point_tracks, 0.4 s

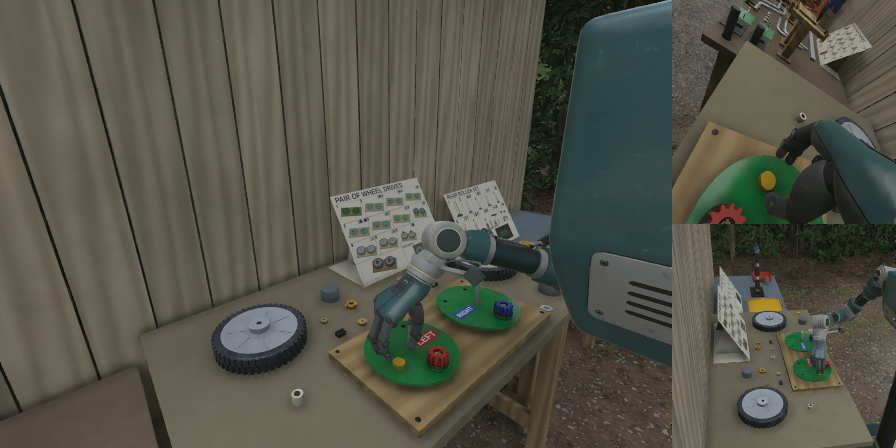R 120 235 623, 5 95 31, -92 16 -35, 43, tips 15 18 124, 24 75 125, 7 76 125, -10 40 65, -21 39 59. Base. Camera 501, -5 -95 -31
0: (398.6, 290.4, 0.586)
1: (411.7, 341.3, 0.635)
2: (383.7, 351.0, 0.612)
3: (0.015, 0.018, 0.124)
4: (0.024, 0.075, 0.125)
5: (0.007, 0.076, 0.125)
6: (-0.010, 0.040, 0.065)
7: (-0.021, 0.039, 0.059)
base: (0.000, 0.000, 0.000)

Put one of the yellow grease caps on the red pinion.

0: (398.5, 299.9, 0.594)
1: (411.5, 349.4, 0.642)
2: (383.8, 359.3, 0.620)
4: (0.023, 0.076, 0.125)
6: (-0.010, 0.040, 0.066)
7: (-0.021, 0.039, 0.060)
